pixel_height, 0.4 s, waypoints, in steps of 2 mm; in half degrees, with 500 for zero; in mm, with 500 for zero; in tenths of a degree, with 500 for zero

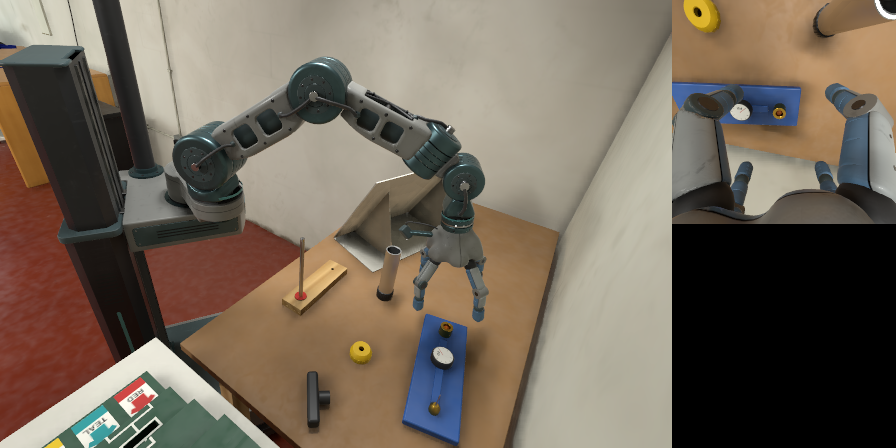R 284 498 544, 15 99 -5, 89 -11 44, 142, tips 0 -80 158, 82 0 158, 0 81 158, -82 0 158. Base. Camera 1372, 4 54 84, 100 -8 0

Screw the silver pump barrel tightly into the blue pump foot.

R428250469494477491467t500519500i483500500m500484500r517500500 B500500500
